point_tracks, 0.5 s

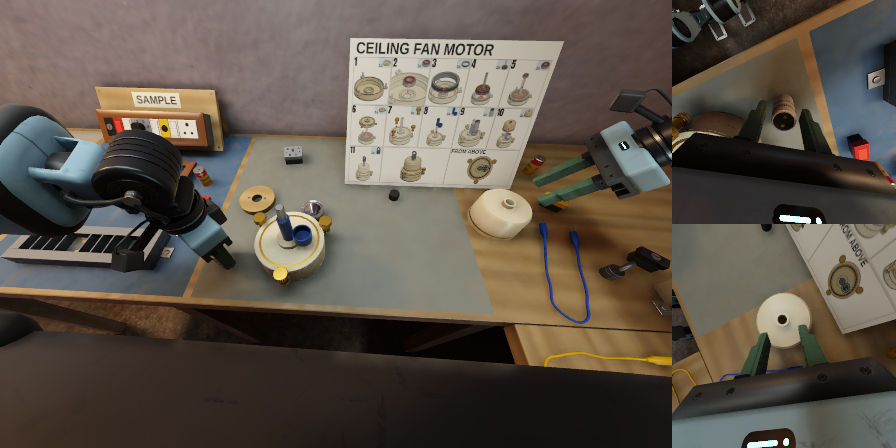R 395 -65 423, -48 36 80, 30 -79 54, 40. L -223 58 429, -1 56 83, -78 -52 35, 46. Base. Camera 1245, 0 -57 -82
0: (644.9, 148.7, 0.327)
1: (547.6, 200.4, 0.407)
2: (541.1, 177.8, 0.439)
10: (184.2, 216.3, 0.330)
11: (208.5, 243.8, 0.440)
12: (229.1, 263.1, 0.418)
base: (0.000, 0.000, 0.000)

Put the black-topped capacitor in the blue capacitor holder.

0: (644.7, 148.6, 0.327)
1: (547.6, 200.4, 0.407)
2: (541.0, 177.8, 0.439)
10: (181.0, 212.6, 0.323)
11: (209.9, 244.8, 0.429)
12: (223.7, 257.4, 0.415)
